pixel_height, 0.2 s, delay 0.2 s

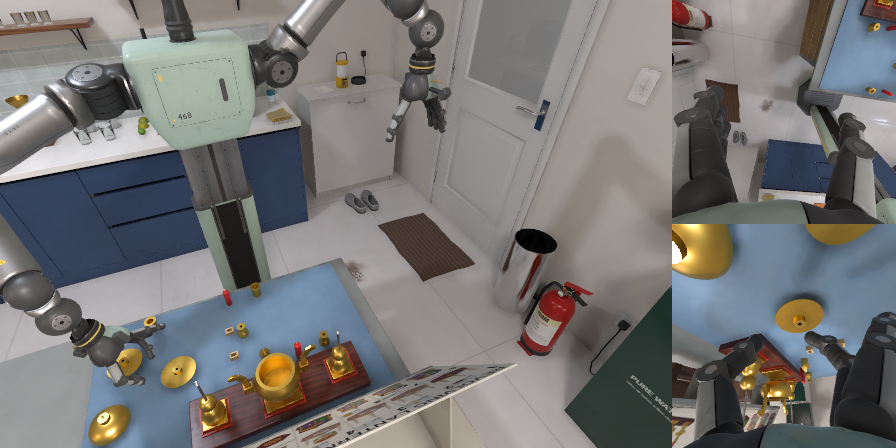R -500 798 448, 41 91 2, -6 0 100, 47, tips 0 -33 145, 23 98 133, 0 32 146, -23 103 129. L 193 389 866, 0 100 0, -89 0 -45, 126, tips 0 76 145, 23 -74 147, 0 -74 147, -23 -74 147. Base. Camera 906, -2 63 78, 100 3 0

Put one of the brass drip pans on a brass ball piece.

R122355087500474503501t500500500i500504496m500500500r500500500 L413129517 B500500500
